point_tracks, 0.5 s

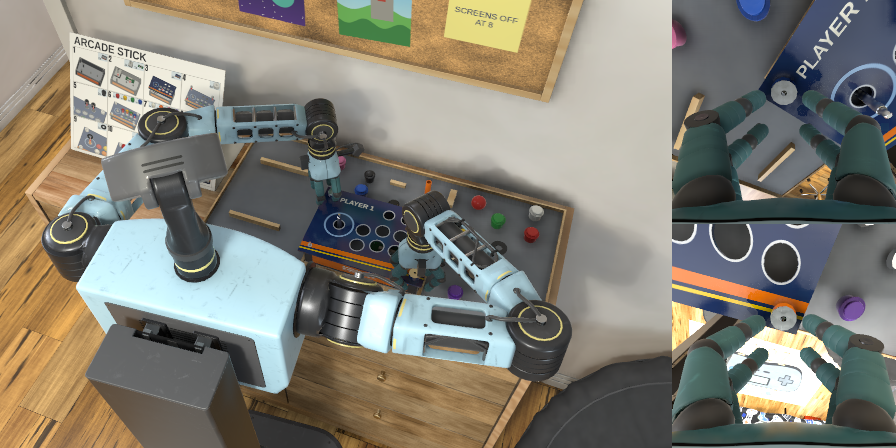R 165 112 1318, 1 59 81, 100 3 -4, 33, tips 18 -25 131, 19 25 131, -19 24 131, -19 -24 131. L -26 -77 1461, 2 59 81, 25 78 -58, 32, tips 19 24 131, 19 -24 131, -19 -24 131, -19 24 131. Base. Camera 1227, -1 -59 -81
0: (420.3, 244.5, 1.222)
1: (402.0, 277.0, 1.319)
2: (427.8, 277.8, 1.317)
3: (0.018, -0.025, 0.131)
4: (0.019, 0.025, 0.131)
5: (-0.019, 0.024, 0.131)
6: (-0.019, -0.024, 0.131)
10: (321.5, 153.7, 1.364)
11: (326.3, 198.0, 1.446)
12: (320.8, 181.0, 1.476)
13: (0.019, 0.024, 0.131)
14: (0.019, -0.024, 0.131)
15: (-0.019, -0.024, 0.131)
16: (-0.019, 0.024, 0.131)
base: (0.000, 0.000, 0.000)

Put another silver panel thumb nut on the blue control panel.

0: (437.6, 215.5, 1.224)
1: (423.9, 259.1, 1.310)
2: (447.9, 247.7, 1.322)
3: (0.018, -0.027, 0.131)
4: (0.019, 0.027, 0.131)
5: (-0.019, 0.027, 0.131)
6: (-0.019, -0.027, 0.131)
10: (281.6, 133.8, 1.343)
11: (288.5, 180.2, 1.424)
12: (283.5, 162.6, 1.455)
13: (0.019, 0.025, 0.131)
14: (0.019, -0.025, 0.131)
15: (-0.019, -0.025, 0.131)
16: (-0.019, 0.025, 0.131)
